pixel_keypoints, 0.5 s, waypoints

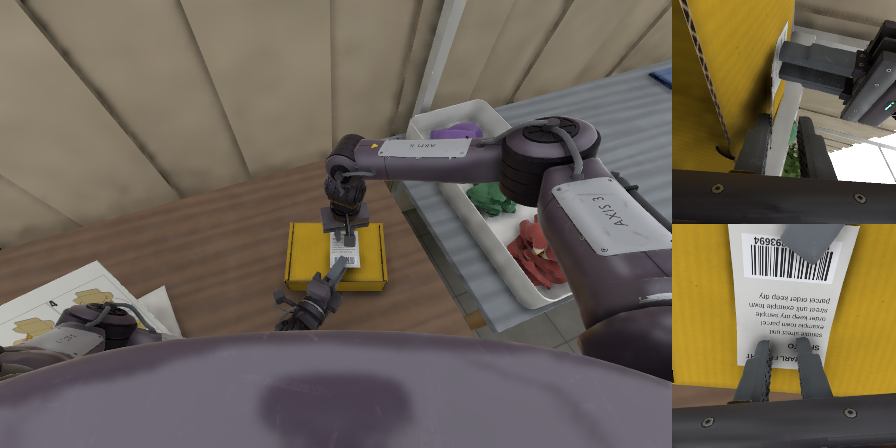R 21 31 747, 0 49 87, -99 15 -8, 20. L 15 102 690, 50 -65 58, 0 -67 -74, 22. Base. Head 0 60. Camera 1538, 0 -50 -87

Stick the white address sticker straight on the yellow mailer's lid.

R508484513514517510499521510 L479616501 B500500500
